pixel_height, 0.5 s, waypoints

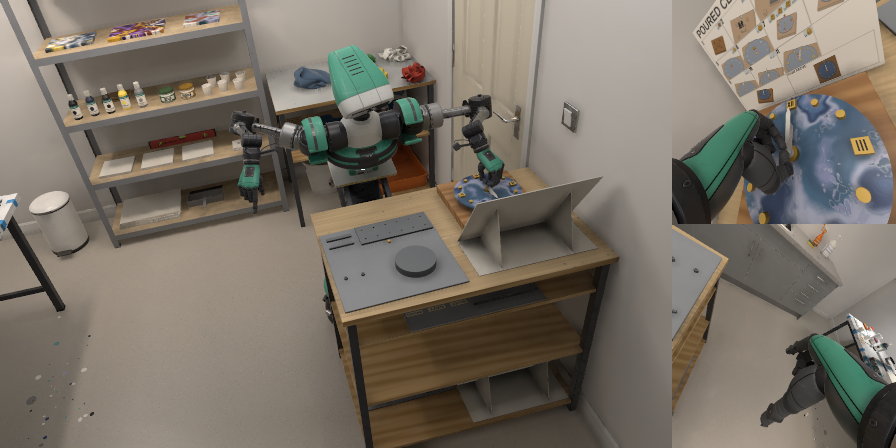R -414 1068 1647, -1 100 0, -14 0 -99, 70, tips 15 -12 123, 16 102 125, 6 44 74, -10 40 66, -22 39 60. L 441 1161 1740, -1 100 0, -57 0 82, 0, tips 18 -38 105, 19 -53 106, 6 -43 72, -10 -41 64, -21 -39 58. Base. Camera 1246, -7 59 81, 99 12 0

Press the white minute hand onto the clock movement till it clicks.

R258201178500500500499t500500500i500503499m500500500r500500500l500500500 L487187075500500500500t500501501i500500501m500500500r500500501l500500499 B500500500
